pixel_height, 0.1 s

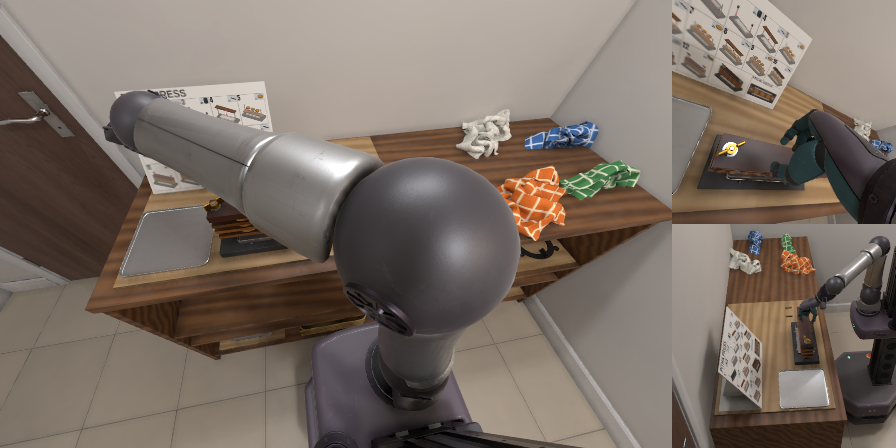R -227 375 399, 0 100 0, 17 0 99, 17, tips 15 24 125, 15 69 125, 7 43 74, -10 40 66, -21 39 60. Base. Camera 600, 0 79 61, 100 0 0

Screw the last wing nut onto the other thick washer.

R263179225500491500496t500502499i500498499m499500500r500501500l501500500 B500500500
